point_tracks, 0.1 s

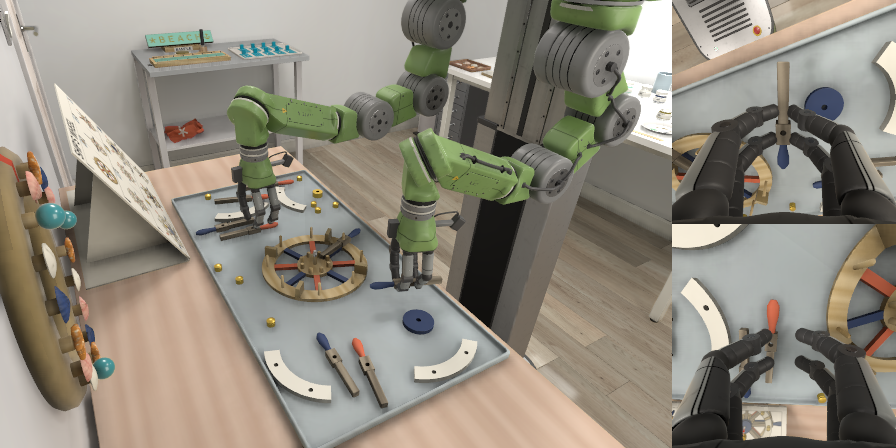R -176 -17 1089, -2 84 53, 57 45 -69, 25, tips 19 -20 147, 18 21 147, -18 21 147, -18 -20 146. L 136 105 900, -3 84 54, 16 53 -83, 7, tips 18 10 146, 18 -13 146, -18 -15 146, -18 14 146. Base. Camera 630, 3 -84 -54
0: (254.4, 168.1, 1.025)
1: (253.6, 211.3, 1.105)
2: (262.7, 219.9, 1.074)
3: (0.019, -0.020, 0.147)
4: (0.018, 0.021, 0.147)
5: (-0.018, 0.021, 0.147)
6: (-0.018, -0.020, 0.146)
10: (414.3, 225.4, 0.835)
11: (408.7, 283.1, 0.889)
12: (404.7, 274.2, 0.911)
13: (0.018, 0.010, 0.146)
14: (0.018, -0.013, 0.146)
15: (-0.018, -0.015, 0.146)
16: (-0.018, 0.014, 0.146)
base: (0.000, 0.000, 0.000)

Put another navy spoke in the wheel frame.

0: (246.4, 167.3, 1.030)
1: (246.1, 210.3, 1.109)
2: (254.6, 219.1, 1.078)
3: (0.019, -0.021, 0.147)
5: (-0.018, 0.020, 0.147)
10: (399.5, 218.8, 0.834)
11: (395.2, 276.1, 0.890)
12: (391.7, 269.7, 0.906)
13: (0.018, -0.001, 0.142)
14: (0.018, 0.003, 0.139)
15: (-0.018, 0.003, 0.140)
16: (-0.018, -0.003, 0.140)
